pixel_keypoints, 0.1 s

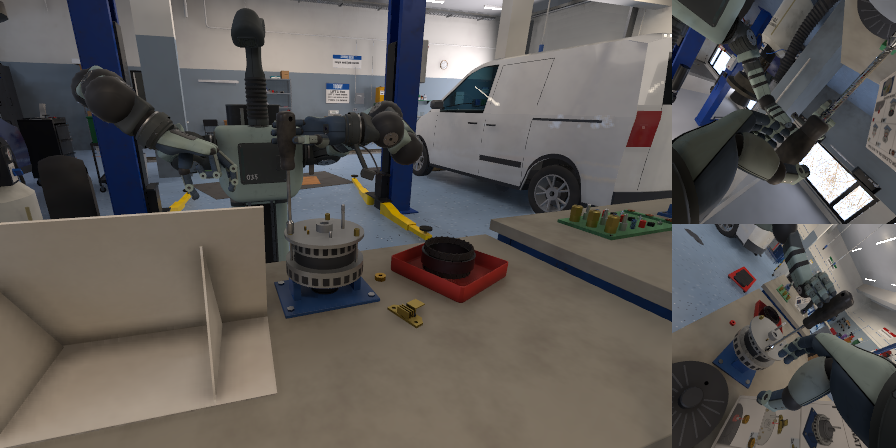R -224 -64 615, 21 91 35, 96 -26 12, 53, tips 13 7 104, 20 72 105, 6 72 106, -8 34 55. L -89 -155 614, -67 24 -70, 74 22 -63, 46, tips 13 -10 105, 18 -68 106, 3 -69 105, -11 -69 102. Base. Camera 384, 1 -95 -33

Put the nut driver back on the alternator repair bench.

R353347500355455499398438500t500500500i500500500m500500500r500500499 L490367515467375504437371498t500500500i500500500m500500500r500500500 B500500500
